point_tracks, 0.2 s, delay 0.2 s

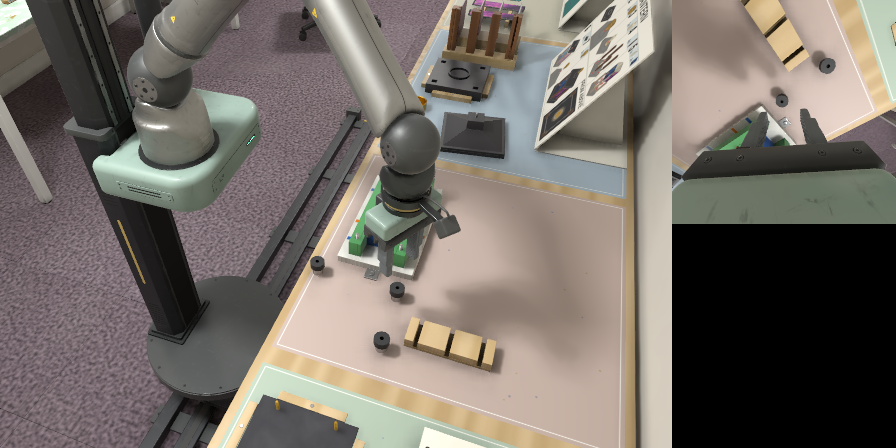R 99 55 863, 2 71 71, -79 45 -43, 46. Camera 754, -2 -71 -71
0: (403.7, 202.0, 0.778)
1: (413.5, 248.2, 0.877)
2: (382.5, 268.2, 0.848)

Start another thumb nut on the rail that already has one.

0: (390.1, 246.8, 0.731)
1: (392.1, 285.4, 0.838)
2: (379.0, 319.0, 0.794)
